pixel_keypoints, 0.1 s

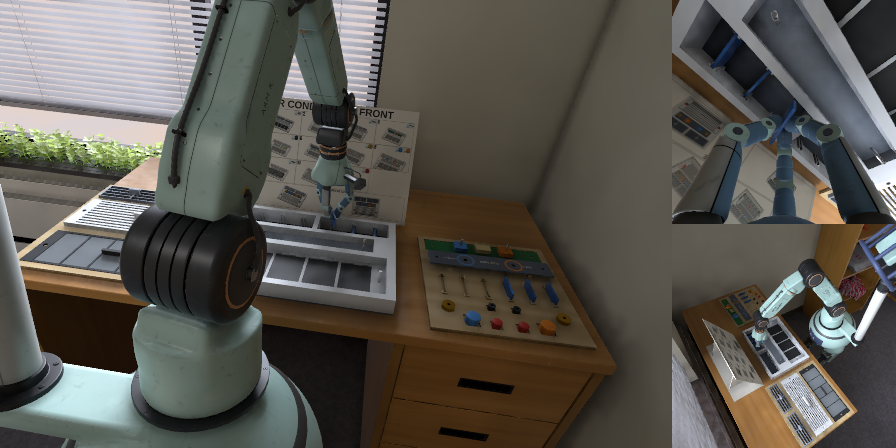R -10 -28 940, -3 83 56, -98 8 -17, 2, tips 0 -10 147, 7 5 146, -7 5 146. Base. Camera 562, 7 -84 -54

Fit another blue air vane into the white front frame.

R496417503497484503491484504t500509496i495492495m504491496 B500500500
